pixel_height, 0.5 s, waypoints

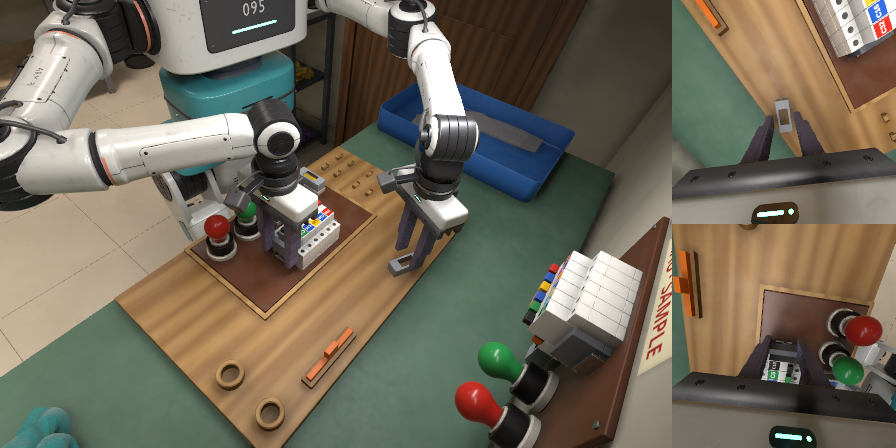R -59 547 427, 0 100 0, -78 0 63, 47. L 182 553 442, 0 100 0, -44 0 90, 38. Base. Camera 613, 6 74 67, 100 -8 0

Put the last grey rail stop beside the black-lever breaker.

R280254052500500500491 L408252060 B500500500
